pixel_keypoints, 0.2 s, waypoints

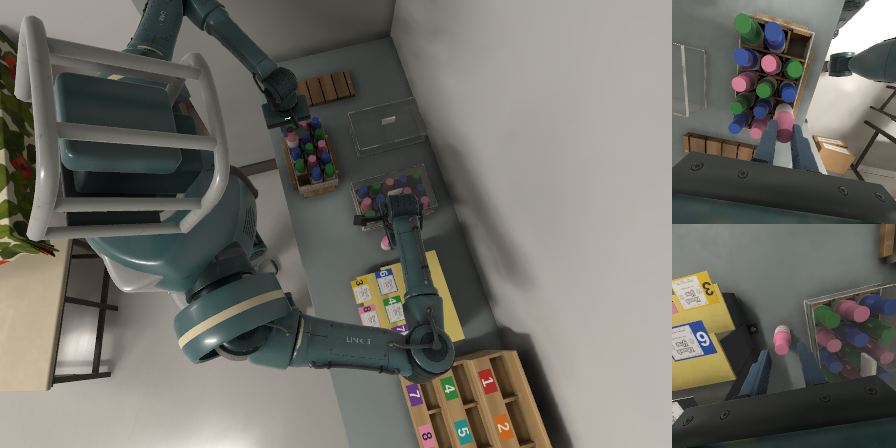R 137 26 1099, 0 28 96, -27 -93 27, 37. L -122 -250 1157, 0 28 96, -96 26 -7, 20. Base. Camera 1973, 0 -28 -96

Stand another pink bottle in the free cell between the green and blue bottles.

R559494500 L449325502451361502458359501 B500500500
